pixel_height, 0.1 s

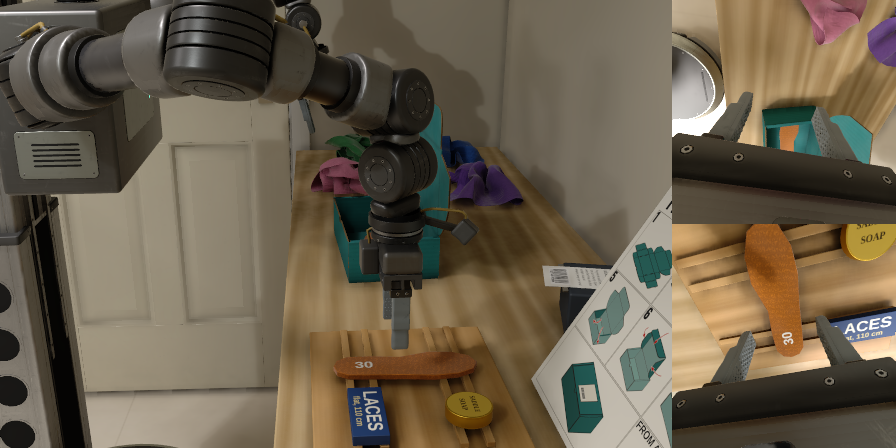R 70 455 878, 0 100 0, 7 0 -100, 71. L -16 336 1546, 24 97 3, 97 -24 -8, 70. Base. Camera 538, 0 34 94, 100 1 0

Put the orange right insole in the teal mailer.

R394329074 L329121202 B500500500
